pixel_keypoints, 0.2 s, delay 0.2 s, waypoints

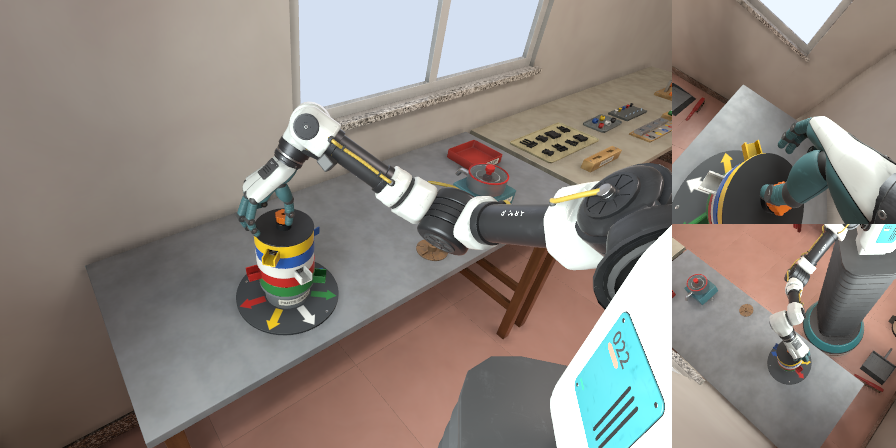R -137 0 858, -3 78 63, -87 29 -40, 56, tips 20 6 125, 23 76 125, 6 76 125, -10 40 66, -21 39 59. Base. Camera 790, 3 -78 -63

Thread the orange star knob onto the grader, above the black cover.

R423412528441479523414492529t497513500i500500500m500500500r500500499l500500500 B500500500
